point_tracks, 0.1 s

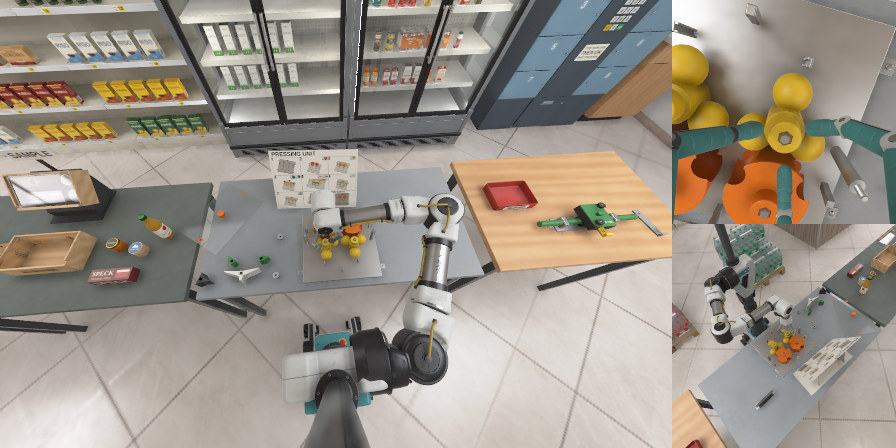R -46 72 991, -1 48 88, -98 -17 8, 46, tips 0 -29 199, 26 15 199, -25 15 199. Base. Camera 1012, 0 -48 -87
0: (323.7, 226.8, 0.885)
1: (332.0, 240.6, 0.988)
2: (317.4, 238.0, 0.994)
3: (0.000, -0.029, 0.199)
4: (0.026, 0.015, 0.199)
5: (-0.025, 0.015, 0.199)
base: (0.000, 0.000, 0.000)

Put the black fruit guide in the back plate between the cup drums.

0: (323.1, 222.2, 0.855)
1: (332.1, 237.2, 0.957)
2: (316.7, 234.5, 0.963)
4: (0.027, 0.015, 0.199)
5: (-0.026, 0.016, 0.199)
